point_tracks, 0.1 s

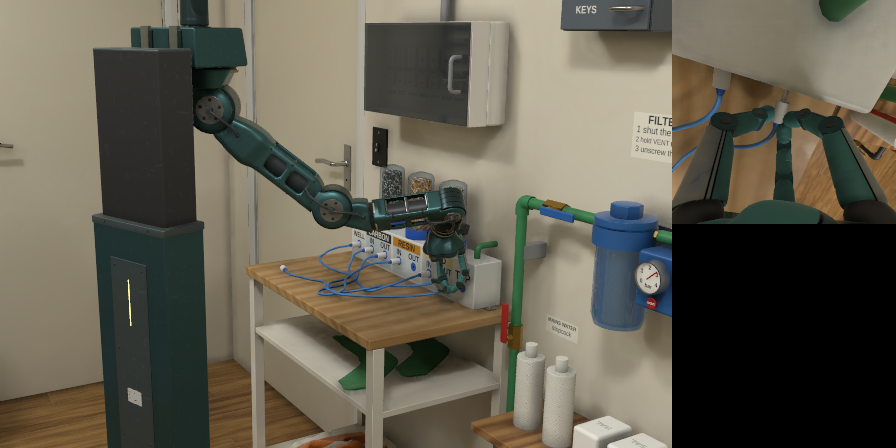R 273 155 2023, 16 93 31, 30 26 -92, 6, tips 0 -21 153, 6 4 149, -6 3 148. Base. Camera 662, 0 -97 -23
0: (442.1, 241.1, 1.985)
1: (445.9, 285.5, 2.035)
2: (450.5, 289.1, 2.011)
3: (0.000, -0.021, 0.153)
4: (0.006, 0.004, 0.149)
5: (-0.006, 0.003, 0.148)
base: (0.000, 0.000, 0.000)

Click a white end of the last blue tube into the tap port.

0: (443.6, 241.0, 1.987)
1: (446.1, 284.2, 2.044)
2: (453.6, 290.0, 2.005)
3: (0.000, 0.012, 0.134)
4: (-0.021, -0.012, 0.125)
5: (0.020, -0.012, 0.125)
